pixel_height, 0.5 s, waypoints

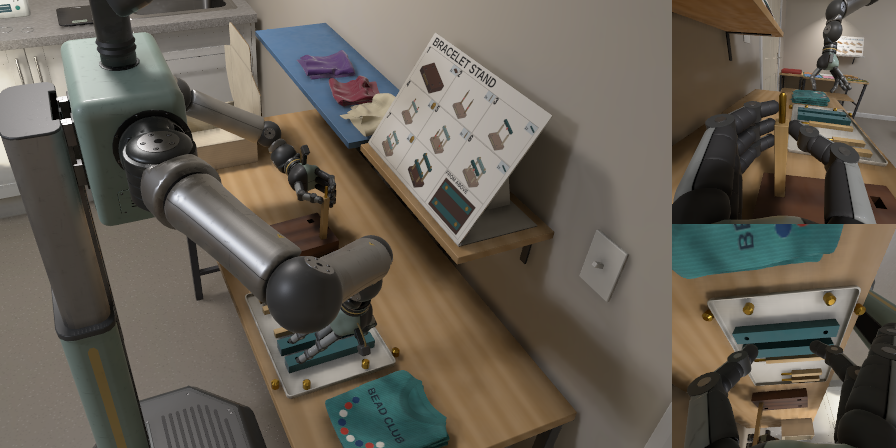R 47 997 886, -11 96 25, -92 -1 -38, 60, tips 0 -40 145, 23 102 130, 0 38 146, -23 103 129. L 1 951 1330, 51 -1 -86, -86 1 -51, 11, tips 0 13 142, 23 -14 145, 0 -16 145, -23 -16 145. Base. Camera 1113, 2 61 79, 100 -3 0

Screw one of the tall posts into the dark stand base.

R341338116500500500501t500500501i500501499m500500500r500500500 L323200153500500500511t500509503i500495502m500497501r500497501 B500500500
